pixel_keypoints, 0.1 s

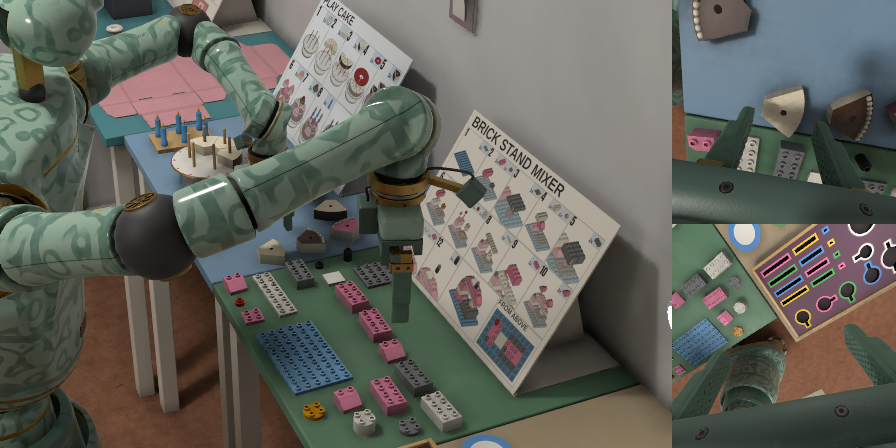R 69 70 1330, -1 86 51, 6 51 -86, 110. L -116 4 1970, -1 85 52, 93 -18 32, 56. Base. Camera 1081, 1 -86 -51

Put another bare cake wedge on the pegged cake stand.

R559454500 L432416500454500500413512499 B500500500
